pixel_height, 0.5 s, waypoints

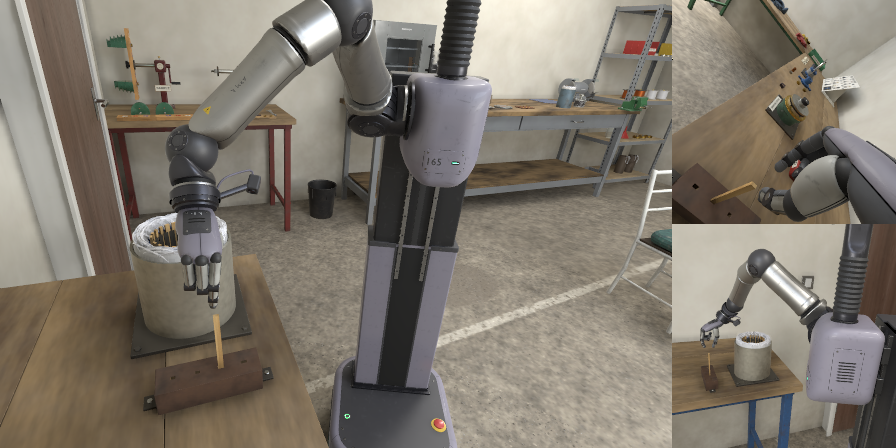R -150 321 431, 2 100 -6, 28 -6 -96, 12, tips 12 22 104, 13 56 106, 6 37 62, -8 34 55. Base. Camera 498, 2 43 90, 100 -6 0

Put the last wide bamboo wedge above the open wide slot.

R213300166500501500499t500500500i500500500m500500499r500500500 B500500500
